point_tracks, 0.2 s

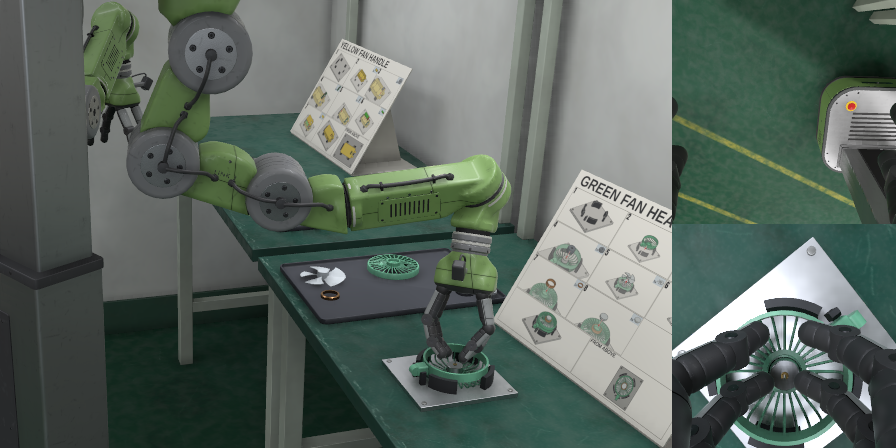R 179 191 1483, -15 99 -1, -95 -14 26, 17, tips 19 -16 147, 18 17 147, -18 14 147, -18 -15 147. L -456 -165 2069, -5 94 35, 76 26 -59, 126, tips 18 74 147, 18 -74 147, -18 -74 147, -18 74 147. Base. Camera 745, 5 -94 -35
0: (465.8, 271.0, 1.484)
1: (466.2, 352.0, 1.478)
2: (441.9, 347.6, 1.488)
3: (0.019, -0.016, 0.147)
4: (0.018, 0.017, 0.147)
5: (-0.018, 0.014, 0.147)
6: (-0.018, -0.015, 0.147)
10: (116.3, 88.4, 2.028)
11: (140.5, 152.0, 2.026)
12: (96.6, 137.4, 2.113)
13: (0.018, 0.074, 0.147)
14: (0.018, -0.074, 0.147)
15: (-0.018, -0.074, 0.147)
16: (-0.018, 0.074, 0.147)
base: (0.000, 0.000, 0.000)

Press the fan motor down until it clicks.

0: (465.5, 272.1, 1.477)
1: (463.4, 352.4, 1.478)
2: (445.0, 349.1, 1.485)
3: (0.019, -0.011, 0.147)
4: (0.018, 0.012, 0.147)
5: (-0.018, 0.010, 0.147)
6: (-0.018, -0.010, 0.147)
10: (116.2, 88.4, 2.028)
11: (140.5, 152.0, 2.026)
12: (96.5, 137.5, 2.113)
